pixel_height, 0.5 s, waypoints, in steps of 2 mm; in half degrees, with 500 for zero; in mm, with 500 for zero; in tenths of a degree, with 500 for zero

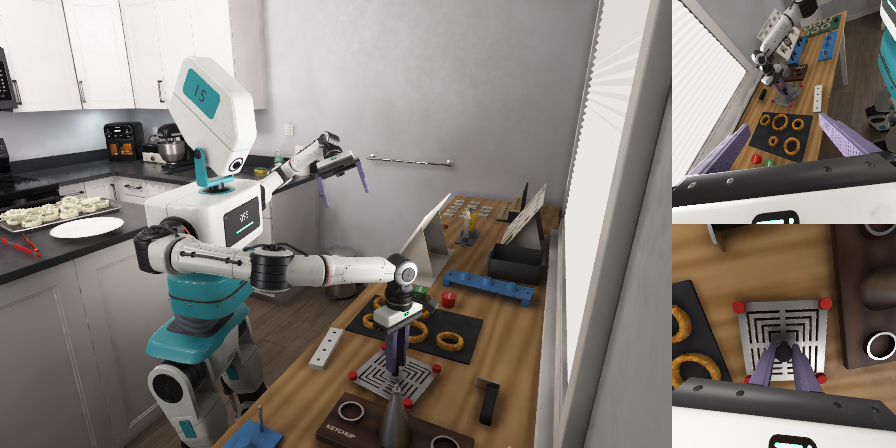R 147 657 860, 0 100 -1, -75 0 -66, 28. L 32 338 1304, 22 59 -78, -93 37 1, 128. Base. Camera 1566, 0 32 95, 100 0 0

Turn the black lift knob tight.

R394364451500540500472 L345195614500500500500 B500500500
